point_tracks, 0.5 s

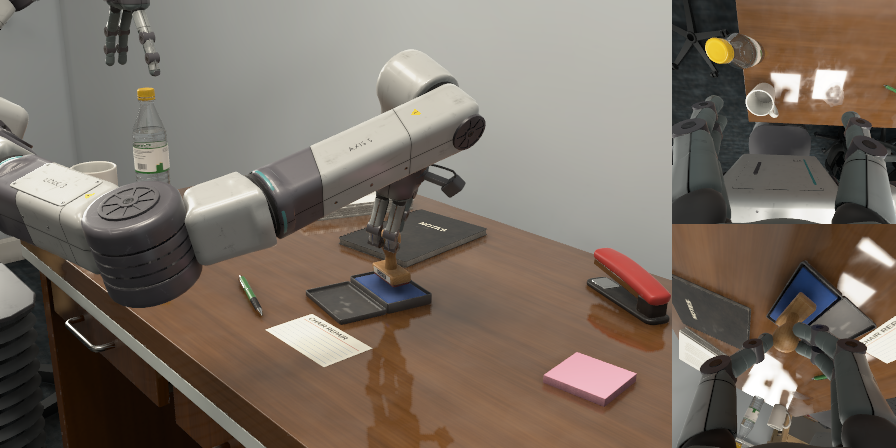R 78 11 1158, -7 73 67, -43 59 -69, 21, tips 0 -20 145, 12 18 146, -12 20 147. L -342 -275 1419, 1 94 33, 61 26 -75, 126, tips 0 75 145, 12 -74 147, -12 -74 147. Camera 495, -1 -94 -33
0: (402.6, 163.1, 1.077)
1: (397.0, 222.3, 1.172)
2: (385.6, 240.0, 1.144)
3: (0.000, -0.020, 0.145)
4: (0.012, 0.018, 0.146)
5: (-0.012, 0.020, 0.147)
10: (126.8, -12.8, 1.379)
11: (152.6, 65.8, 1.364)
12: (115.1, 55.8, 1.473)
13: (0.000, 0.075, 0.145)
14: (0.012, -0.074, 0.147)
15: (-0.012, -0.074, 0.147)

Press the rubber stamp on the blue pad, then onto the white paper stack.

0: (402.5, 172.1, 1.081)
1: (395.0, 233.7, 1.171)
2: (387.9, 244.9, 1.153)
3: (0.000, -0.004, 0.139)
4: (0.012, 0.006, 0.142)
5: (-0.012, 0.006, 0.142)
10: (127.0, -12.6, 1.379)
11: (152.9, 66.0, 1.365)
12: (115.4, 56.0, 1.474)
